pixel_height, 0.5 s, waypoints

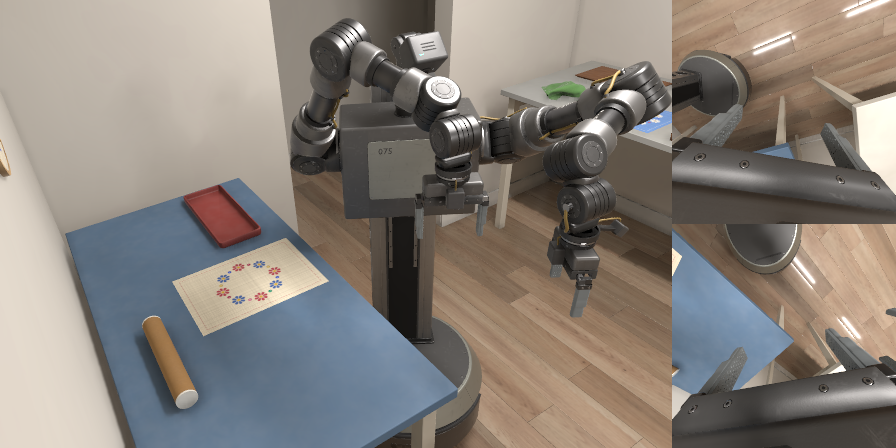R 192 622 910, 0 100 0, 100 0 -2, 110. L 411 721 820, -1 100 0, -1 0 -100, 110. Base. Camera 923, -4 54 84, 100 7 0

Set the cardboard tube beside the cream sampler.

R448229302500500500500 L565289204 B500500326
